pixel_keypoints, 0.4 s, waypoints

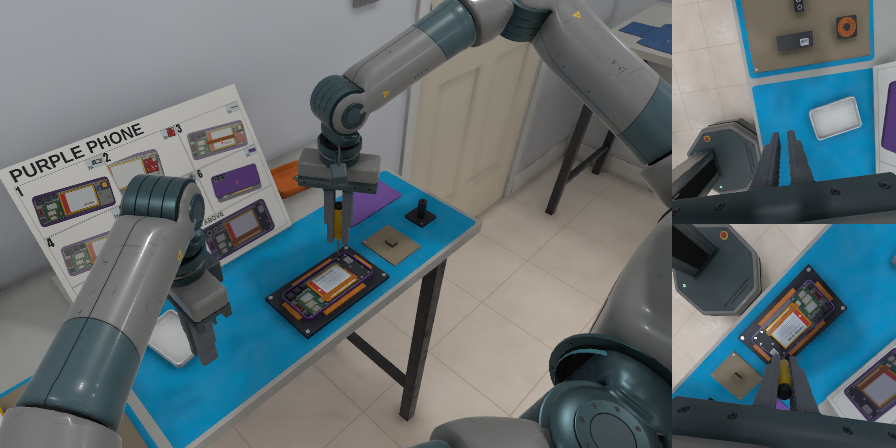R 4 20 912, -1 75 66, -99 -12 12, 14. L -188 178 715, -1 75 66, -69 -48 54, 13. Base. Camera 1545, 0 -75 -66

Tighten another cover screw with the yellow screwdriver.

R502434502506509510498519492 L352602500 B500500500
